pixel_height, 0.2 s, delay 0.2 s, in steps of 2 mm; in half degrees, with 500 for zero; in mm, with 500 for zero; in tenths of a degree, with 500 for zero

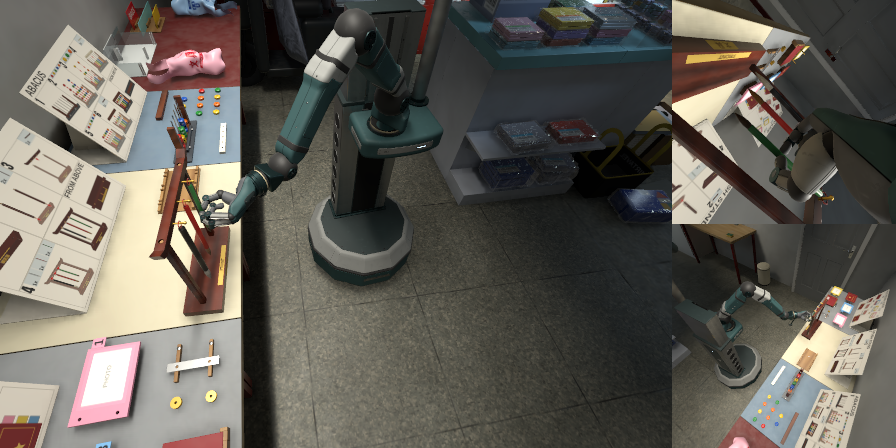R -298 593 472, -98 -5 -18, 18 2 -98, 0, tips 18 34 106, 19 53 108, 7 45 65. Base. Camera 1576, 3 80 60, 100 -4 0

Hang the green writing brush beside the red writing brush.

R196211491500500500500t500502499i500498499m500500500 B500500500
